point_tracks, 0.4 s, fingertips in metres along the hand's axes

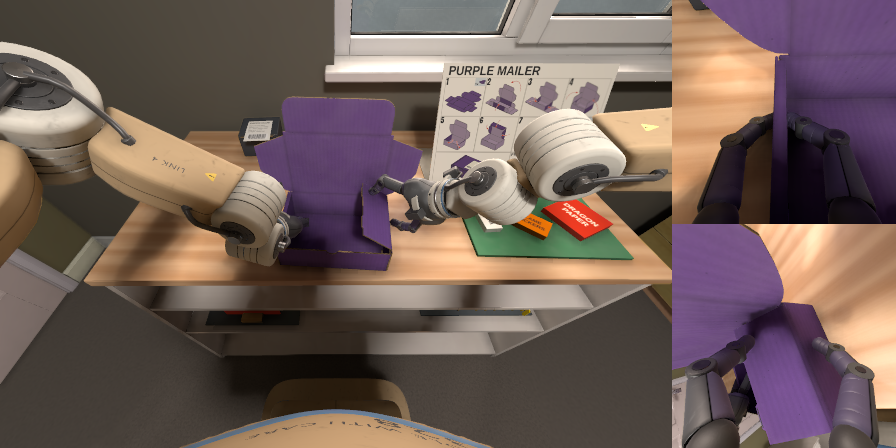R 105 -36 526, -42 1 91, 59 76 26, 68, tips 0 -43 145, 0 42 147. L -110 -11 597, 3 -15 99, 100 3 -3, 4, tips 0 9 145, 0 -11 147. Base. Head 0 50. Camera 473, 0 -64 -77
0: (426.6, 200.7, 0.417)
1: (373.0, 189.7, 0.515)
2: (395.1, 221.8, 0.537)
3 thumb: (0.000, -0.043, 0.145)
4 index: (0.000, 0.042, 0.147)
10: (276.3, 226.4, 0.479)
11: (294.4, 218.6, 0.597)
12: (284.8, 218.3, 0.598)
13 thumb: (0.000, 0.009, 0.145)
14 index: (0.000, -0.011, 0.147)
base: (0.000, 0.000, 0.000)
head: (-0.001, 0.873)

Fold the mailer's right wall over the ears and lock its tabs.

0: (404.3, 196.7, 0.416)
1: (364.8, 196.4, 0.532)
2: (394.2, 224.4, 0.534)
3 thumb: (0.000, -0.042, 0.146)
10: (277.0, 229.1, 0.484)
11: (293.6, 218.5, 0.601)
12: (285.5, 218.4, 0.601)
13 thumb: (0.000, -0.004, 0.138)
14 index: (0.000, 0.012, 0.135)
head: (-0.004, 0.872)
